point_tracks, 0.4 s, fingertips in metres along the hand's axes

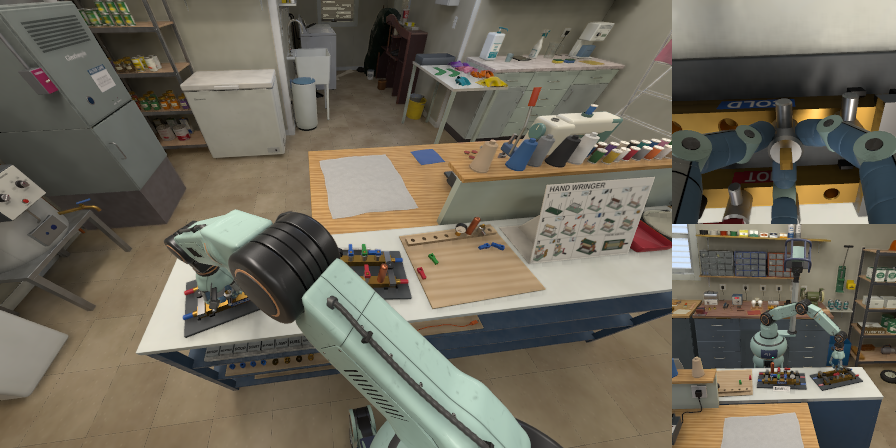R -328 213 683, -2 69 73, -99 -13 10, 17, tips 0 -16 145, 15 9 145, -14 9 145. Base. Head -6 47. Camera 715, 0 -68 -73
0: (212.5, 272.2, 0.596)
1: (233.3, 294.0, 0.681)
2: (221.8, 292.0, 0.685)
3 thumb: (0.000, -0.016, 0.145)
4 index: (0.015, 0.009, 0.145)
5 middle: (-0.014, 0.009, 0.145)
base: (0.000, 0.000, 0.000)
head: (-0.106, 0.821)

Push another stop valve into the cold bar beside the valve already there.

0: (215.3, 275.4, 0.608)
1: (236.2, 296.5, 0.693)
2: (223.3, 294.3, 0.698)
3 thumb: (0.000, 0.011, 0.128)
4 index: (-0.021, -0.011, 0.113)
5 middle: (0.021, -0.011, 0.114)
head: (-0.108, 0.821)
